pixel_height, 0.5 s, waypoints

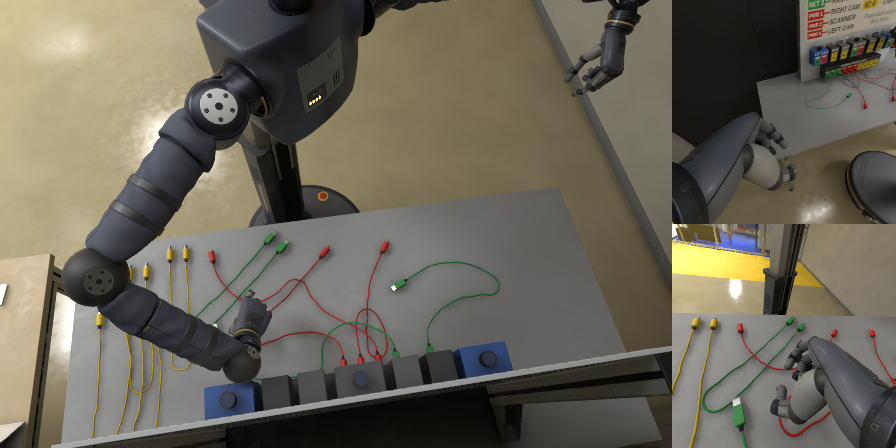R -227 1037 223, -39 91 15, 36 0 93, 14, tips 17 26 106, 18 68 107, 6 43 74, -10 40 66, -22 40 59. L 586 812 738, -46 88 -9, -18 0 98, 15, tips 15 -25 124, 15 -68 125, 7 -43 74, -10 -40 66, -22 -39 60. Base. Camera 1108, 1 91 41, 100 -1 0

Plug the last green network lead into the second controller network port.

R239300101500500500501t500500500i499501500m500500500r500500500l500500500 L557084296500500500499t500501500i500500500m500500500r500500500l500500500 B500500500
